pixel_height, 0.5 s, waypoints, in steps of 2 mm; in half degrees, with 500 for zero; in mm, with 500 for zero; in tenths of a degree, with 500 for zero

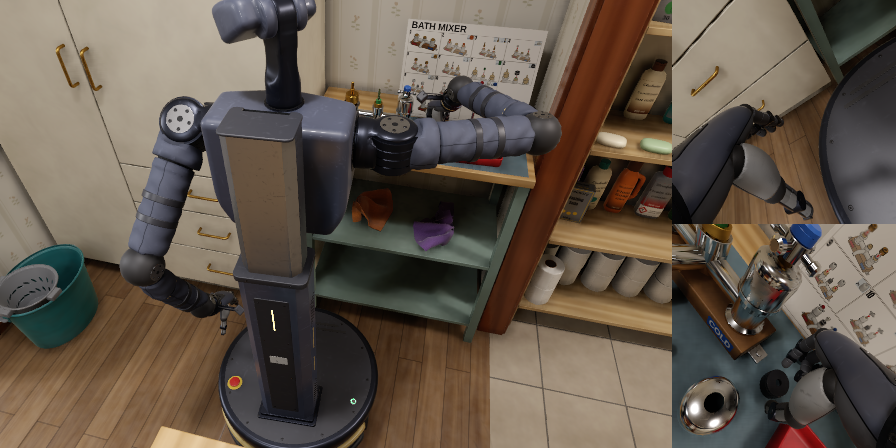R 316 784 1274, 0 100 0, -16 -1 99, 30, tips 15 16 124, 14 78 126, 6 43 74, -10 40 63, -22 39 58. L -334 1264 901, 0 100 0, -16 0 -99, 96, tips 15 12 123, 21 -106 124, 4 -106 125, -13 -107 122, -28 -104 102. Base. Camera 1673, 1 68 73, 100 -1 0

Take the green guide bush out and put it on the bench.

R435099498500500500501t500500500i500500500m500500500r500500503l500500500 L228315204 B500500500
